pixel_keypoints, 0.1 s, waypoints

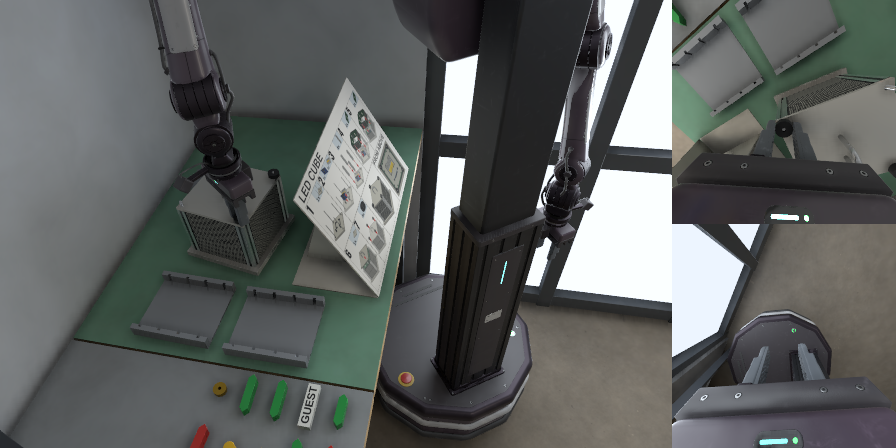R 581 71 1442, 8 69 72, 38 64 -67, 40. L -198 -18 1061, 8 69 72, -63 -52 57, 24. Base. Camera 1724, -8 -69 -72

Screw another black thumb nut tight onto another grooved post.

R716492500 L388419500400481494404489507 B500500500
